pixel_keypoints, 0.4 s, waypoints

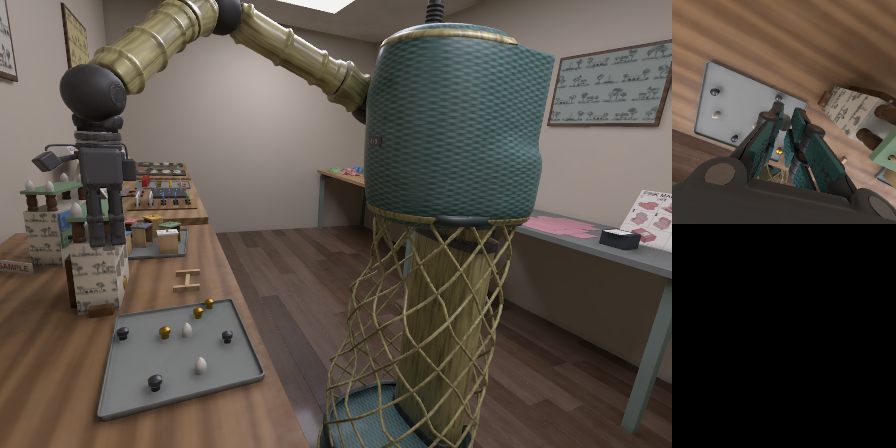R -397 18 604, -6 97 23, -55 -23 81, 13. Base. Camera 394, 6 -97 -25

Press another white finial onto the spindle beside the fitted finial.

R257344587262443596264440578 B500500500
